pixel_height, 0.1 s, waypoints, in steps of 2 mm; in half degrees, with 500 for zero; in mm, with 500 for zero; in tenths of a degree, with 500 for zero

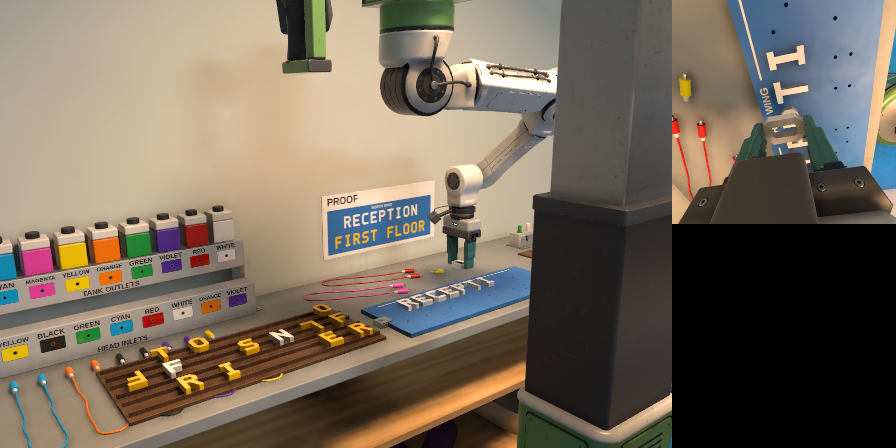R 326 469 1522, 0 100 0, 56 0 -83, 49. Base. Camera 1406, -1 23 97, 100 2 0

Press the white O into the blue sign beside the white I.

R490256467500498499491 B500500500
